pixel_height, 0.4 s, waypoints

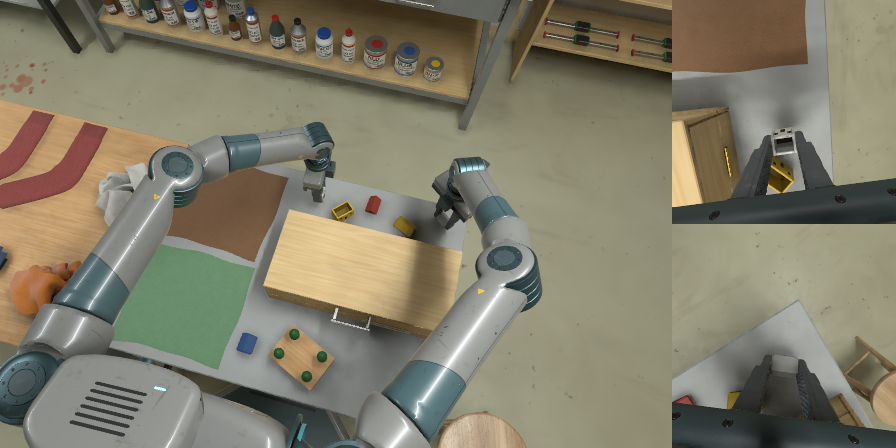R 307 1216 549, 0 100 0, 57 0 -82, 37. L -45 1201 625, 0 100 0, 22 0 98, 34. Base. Camera 1265, 0 92 40, 100 0 0

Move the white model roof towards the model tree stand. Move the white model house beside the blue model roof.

R448211109500500500495 L317183123500500500495 B500500500
